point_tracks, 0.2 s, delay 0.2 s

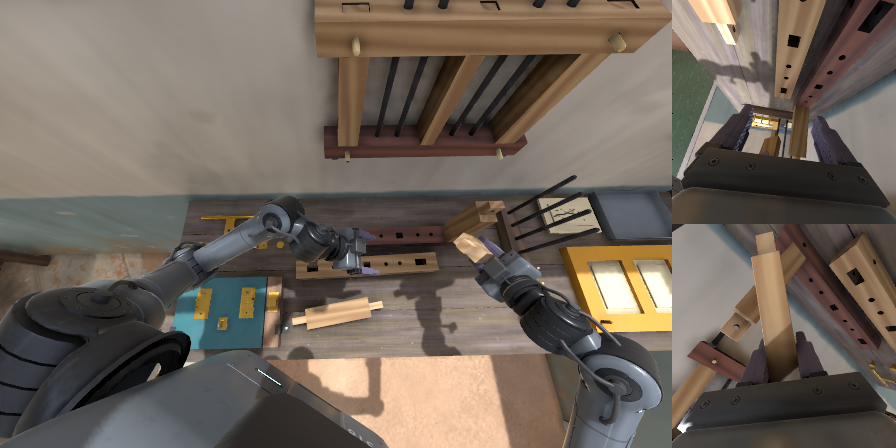R 344 59 558, -7 -51 86, -57 72 39, 34. L 93 83 622, 70 22 67, -3 -94 34, 82. Base. Camera 812, 0 -34 -94
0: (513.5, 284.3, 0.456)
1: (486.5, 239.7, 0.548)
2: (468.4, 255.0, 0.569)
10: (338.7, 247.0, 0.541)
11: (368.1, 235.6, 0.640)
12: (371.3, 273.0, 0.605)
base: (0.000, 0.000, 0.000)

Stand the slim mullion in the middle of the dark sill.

0: (470.9, 263.7, 0.496)
1: (449.2, 228.3, 0.591)
2: (441.6, 231.6, 0.596)
10: (338.7, 246.8, 0.541)
11: (368.0, 235.5, 0.640)
12: (371.2, 272.9, 0.604)
